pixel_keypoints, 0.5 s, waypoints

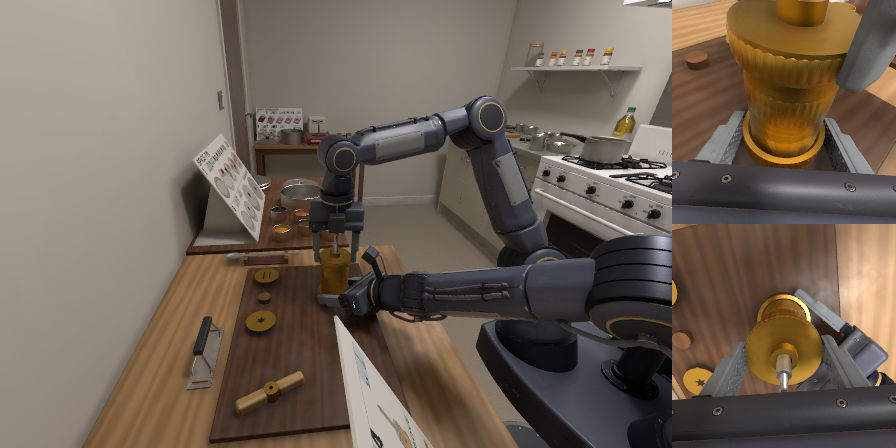R -2 70 697, -2 90 43, 100 1 3, 69. L -2 155 735, -70 12 71, 65 -31 69, 73. Base. Camera 1323, 2 -90 -43

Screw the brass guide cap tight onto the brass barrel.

R500472501489534548508560452 L539600500510585495486611504 B500500500
